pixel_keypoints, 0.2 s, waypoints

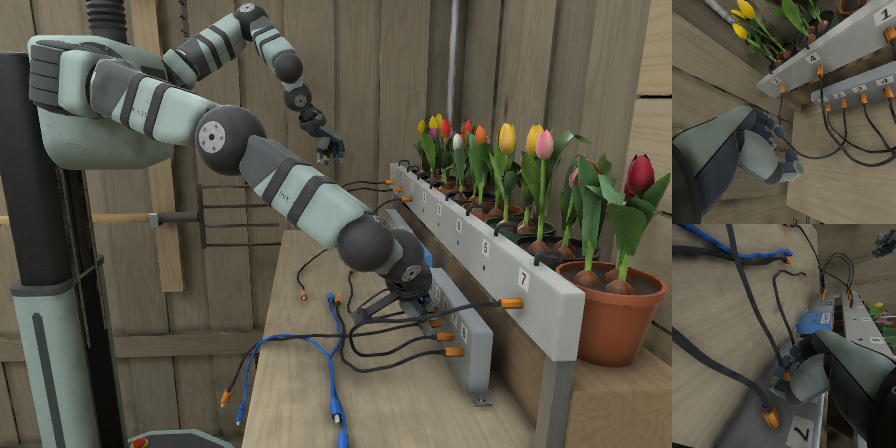R 145 167 744, 49 83 28, -10 -26 96, 0, tips 16 31 90, 16 46 91, 5 37 61, -8 34 54. L -13 -155 1224, 1 97 26, -73 18 -66, 12, tips 14 -22 90, 14 -57 91, 6 -37 63, -8 -34 55. Base. Camera 1198, -1 -97 -26

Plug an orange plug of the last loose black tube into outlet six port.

R561560500596653500593644500t502518488i504483488m500500497r500500498 L494342500489412498500411502t500500500i500499500m500500500r500500500 B500500500
